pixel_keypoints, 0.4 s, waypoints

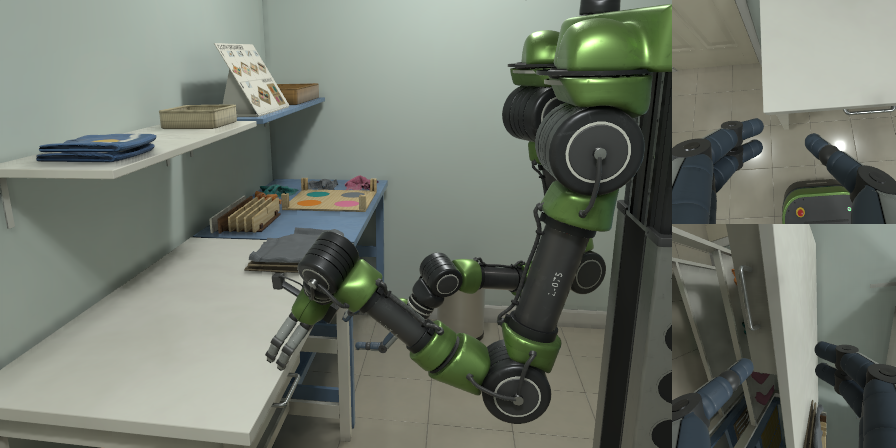R 45 240 1330, -91 30 27, -36 -91 -19, 59, tips 0 -39 146, 12 38 147, -12 38 147. L -91 230 1052, -46 82 34, 34 -19 92, 40, tips 0 29 146, 12 -28 147, -12 -28 147. Base. Camera 1451, -3 -96 -28

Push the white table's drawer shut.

R568632500526677501513627500t500500500i500500500m500500500 L478612500454681498442698502t500500500i500500500m500500500 B500500500
